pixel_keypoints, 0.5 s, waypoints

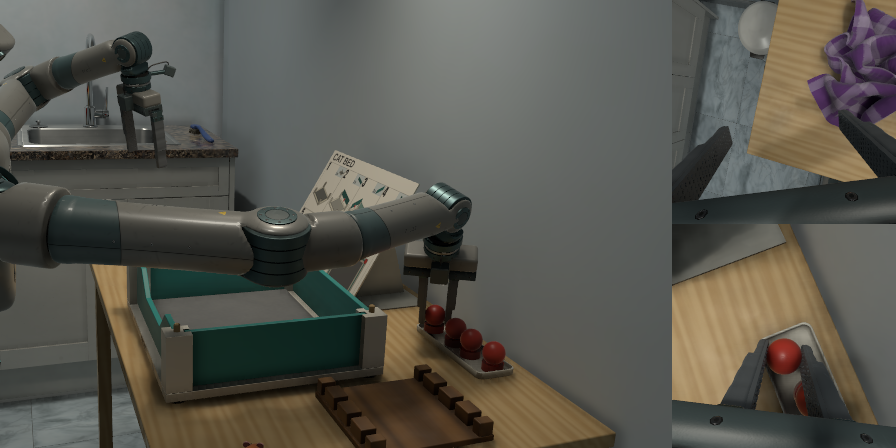R 189 177 1477, 1 79 61, 99 8 -12, 37. L -463 -171 1890, 1 88 47, 68 34 -65, 128. Base. Camera 565, 5 -97 -25

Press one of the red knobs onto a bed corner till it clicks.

R579502453565578454576578459 L305325501 B500500500
